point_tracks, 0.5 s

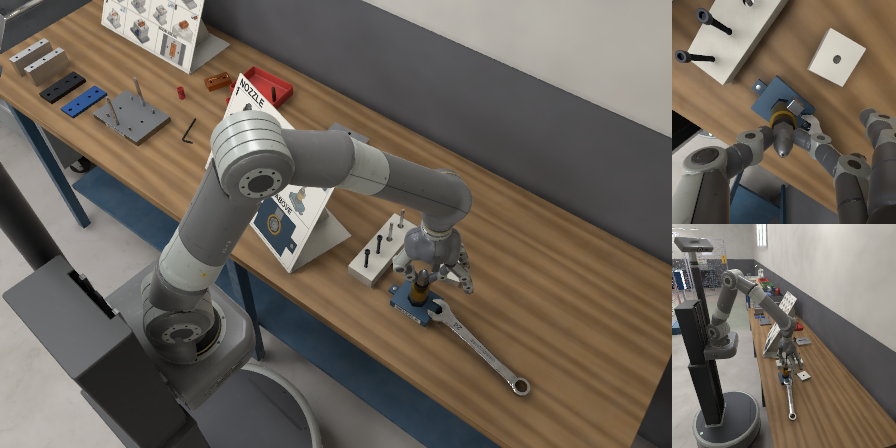R 193 112 1278, -1 58 81, 100 0 1, 18, tips 0 -23 175, 30 95 176, 0 19 178, -30 95 176. Base. Camera 1237, 1 -58 -81
0: (430.8, 243.8, 1.180)
1: (414.3, 274.2, 1.277)
2: (431.8, 274.2, 1.278)
3: (0.000, -0.023, 0.175)
4: (0.030, 0.095, 0.176)
5: (0.000, 0.019, 0.178)
6: (-0.030, 0.095, 0.176)
base: (0.000, 0.000, 0.000)

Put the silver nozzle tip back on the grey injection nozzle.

0: (430.0, 244.1, 1.180)
1: (419.4, 270.5, 1.283)
2: (425.7, 278.6, 1.271)
3: (0.000, -0.012, 0.172)
5: (0.000, 0.001, 0.171)
6: (-0.030, 0.094, 0.176)
